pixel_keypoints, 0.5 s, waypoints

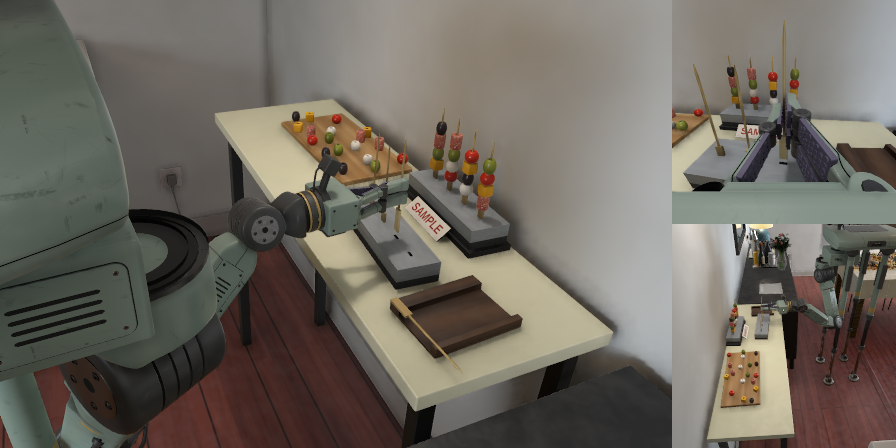R 99 -55 980, 88 -22 42, 48 48 -74, 2. Base. Camera 598, 4 -85 -53

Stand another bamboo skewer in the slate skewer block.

R495485509555457507560464511 B500500500
